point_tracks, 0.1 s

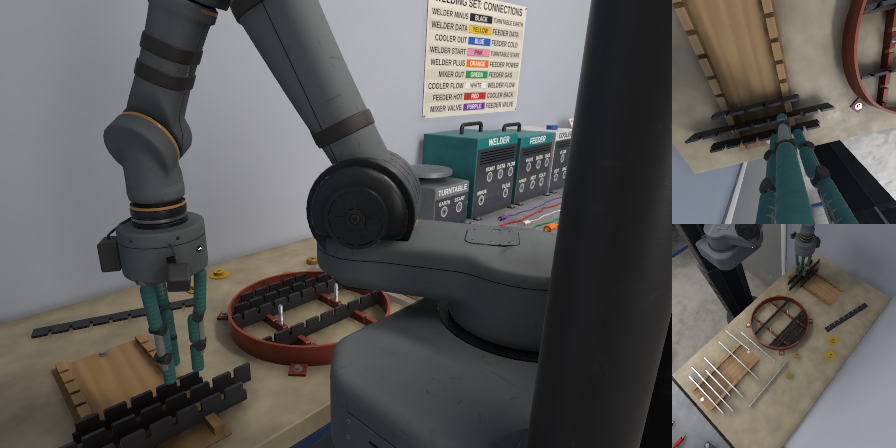R -209 186 603, 1 95 30, 31 -29 90, 29. Base. Camera 440, -1 -95 -30
0: (167.8, 279.7, 0.566)
1: (167.2, 372.5, 0.581)
2: (190.1, 351.7, 0.625)
base: (0.000, 0.000, 0.000)

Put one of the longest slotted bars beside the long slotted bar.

0: (143.1, 292.3, 0.544)
1: (142.3, 388.8, 0.558)
2: (167.8, 366.1, 0.602)
